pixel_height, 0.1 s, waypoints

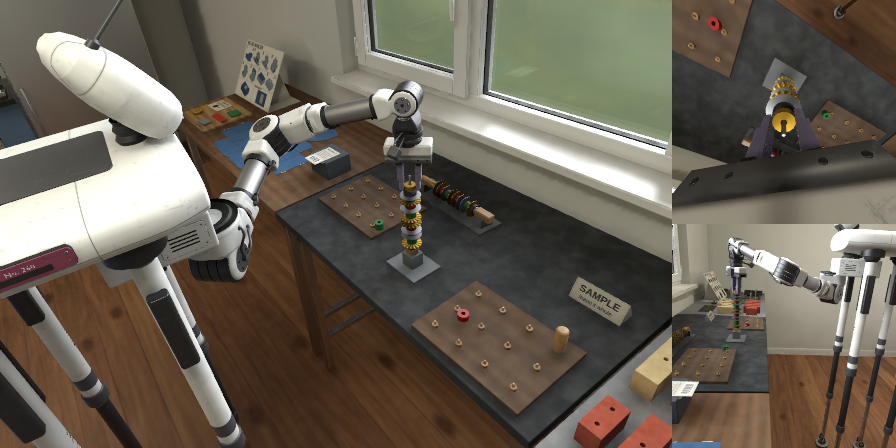R 105 632 1012, 0 100 1, -97 0 25, 29. Base. Camera 902, -7 58 81, 99 13 0

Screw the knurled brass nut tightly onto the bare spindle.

R409184270500604501492 B500500500
